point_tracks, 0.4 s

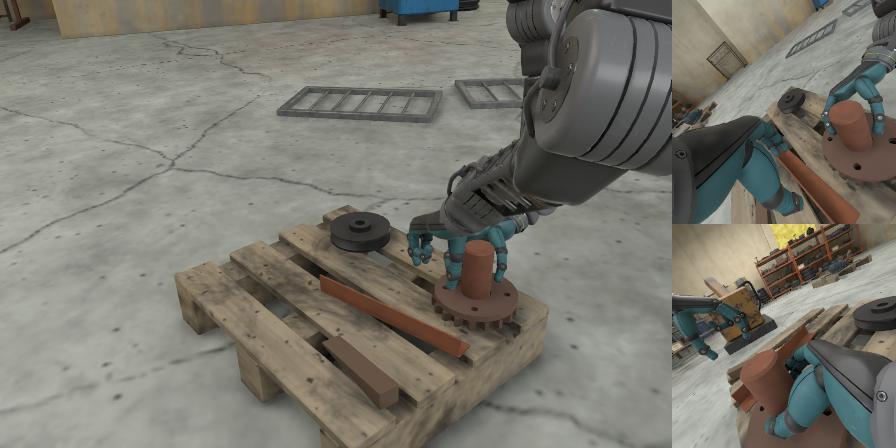R 266 93 1042, -19 85 -49, -97 -8 23, 62, tips 15 8 124, 24 86 126, 6 85 125, -10 40 66. L 165 75 917, -1 87 50, 46 44 -77, 64, tips 15 -7 125, 23 -86 125, 6 -87 125, -10 -40 66. Base. Camera 780, -4 -88 -48
0: (479.5, 218.7, 1.101)
1: (498.3, 274.6, 1.032)
2: (453.5, 270.2, 1.051)
3: (0.015, 0.008, 0.124)
4: (0.024, 0.086, 0.126)
5: (0.006, 0.085, 0.125)
6: (-0.010, 0.040, 0.066)
10: (442.3, 204.5, 0.857)
11: (450.3, 281.8, 0.884)
12: (419.7, 256.0, 0.949)
13: (0.015, -0.007, 0.125)
14: (0.023, -0.086, 0.125)
15: (0.006, -0.087, 0.125)
16: (-0.010, -0.040, 0.066)
base: (0.000, 0.000, 0.000)

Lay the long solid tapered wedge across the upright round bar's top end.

0: (479.6, 218.7, 1.100)
1: (498.5, 274.7, 1.032)
2: (453.6, 270.2, 1.050)
6: (-0.010, 0.041, 0.065)
10: (424.8, 228.3, 0.836)
11: (411.5, 308.0, 0.858)
12: (409.0, 277.0, 0.931)
